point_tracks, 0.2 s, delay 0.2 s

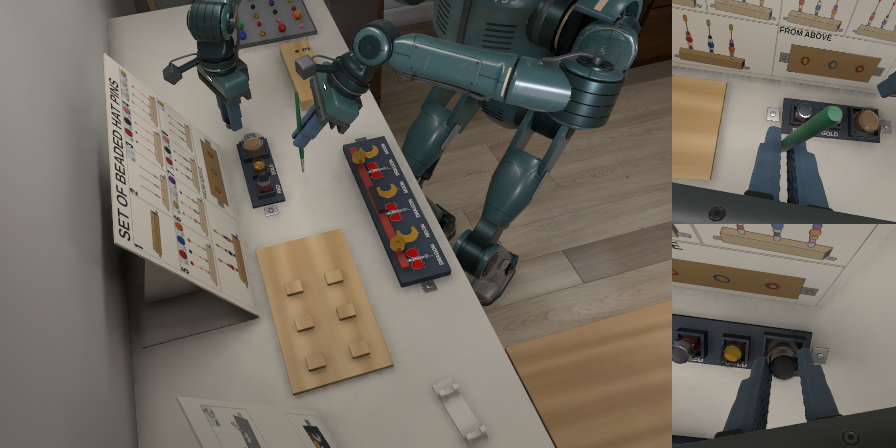R -199 -200 1117, 2 63 78, -60 -61 51, 24. L -59 -146 987, -58 59 57, -17 -77 62, 7. Base. Camera 843, -3 -63 -78
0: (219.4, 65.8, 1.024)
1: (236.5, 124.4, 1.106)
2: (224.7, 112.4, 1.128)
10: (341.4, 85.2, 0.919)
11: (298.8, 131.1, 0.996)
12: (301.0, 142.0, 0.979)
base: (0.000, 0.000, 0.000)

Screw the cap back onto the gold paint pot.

0: (245.6, 96.2, 1.018)
1: (261.0, 151.6, 1.103)
2: (248.8, 141.7, 1.120)
10: (381.1, 115.9, 0.873)
11: (333.9, 163.2, 0.948)
12: (336.1, 172.2, 0.935)
